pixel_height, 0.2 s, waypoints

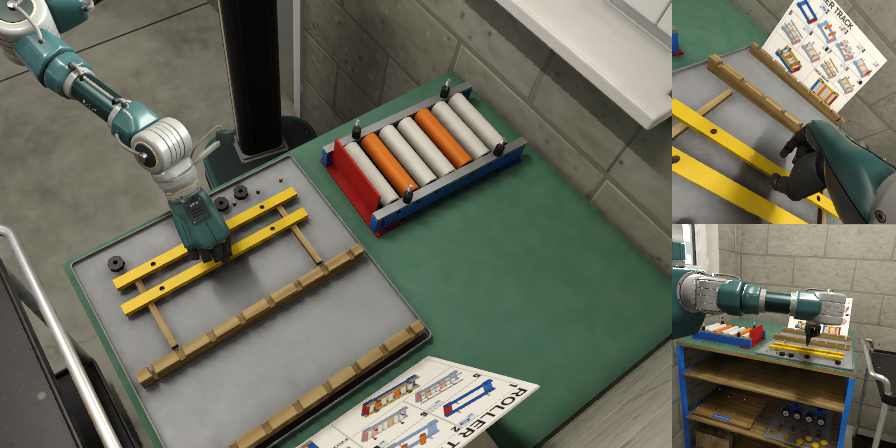R -162 950 512, 0 100 0, 57 0 -82, 15, tips 15 26 125, 15 68 126, 7 43 74, -10 40 66, -21 39 60. Base. Camera 1013, 5 86 51, 100 -5 0

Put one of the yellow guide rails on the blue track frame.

R218253043500501500499t500500500i500499500m499500500r500500500l500500500 B500500500
